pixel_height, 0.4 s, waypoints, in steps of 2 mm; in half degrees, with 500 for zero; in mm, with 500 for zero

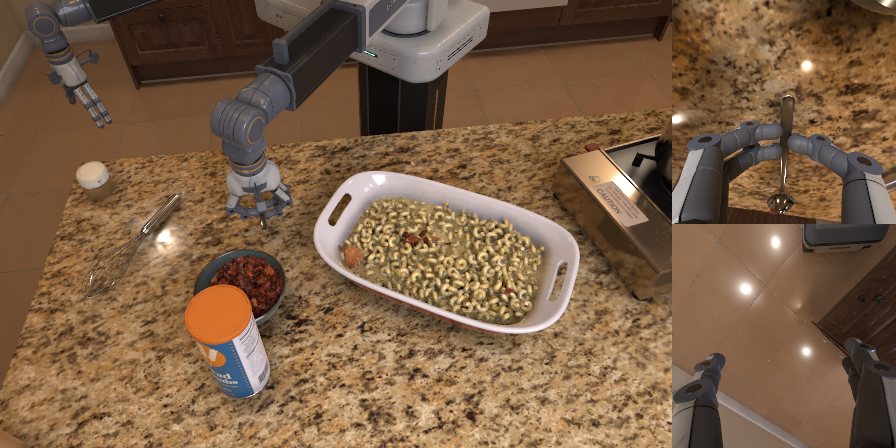R -684 817 1126, 0 100 0, 75 0 -66, 126, tips 0 -75 146, 12 74 147, -12 74 147. L -187 764 695, -2 99 12, -97 1 -24, 4, tips 0 12 130, 12 -10 130, -12 -9 131. Camera 1712, -5 76 65, 100 6 0

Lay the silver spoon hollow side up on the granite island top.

R086108448 L264223458502497501496t500495497i500502499m500504498
